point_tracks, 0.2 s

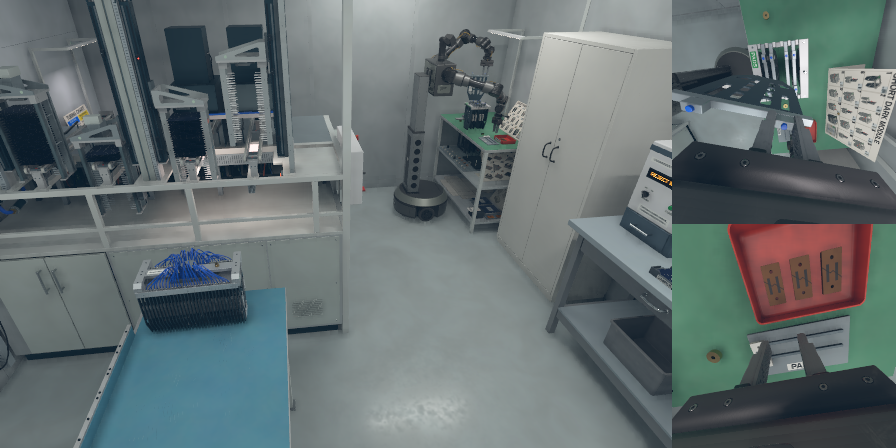R 1460 -851 3691, 1 86 51, 15 50 -85, 38. L 1391 -1400 3758, 0 86 51, 98 10 -19, 23. Base. Camera 1252, -1 -86 -51
0: (496.8, 117.1, 3.630)
1: (492.8, 129.2, 3.716)
2: (495.8, 131.1, 3.667)
10: (486.4, 59.2, 3.697)
11: (486.4, 73.0, 3.754)
12: (481.6, 72.9, 3.762)
base: (0.000, 0.000, 0.000)

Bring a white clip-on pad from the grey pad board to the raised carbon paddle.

0: (491.8, 116.3, 3.658)
1: (487.8, 128.3, 3.744)
2: (490.9, 130.2, 3.695)
10: (486.4, 59.2, 3.696)
11: (485.1, 72.9, 3.756)
12: (482.9, 72.8, 3.759)
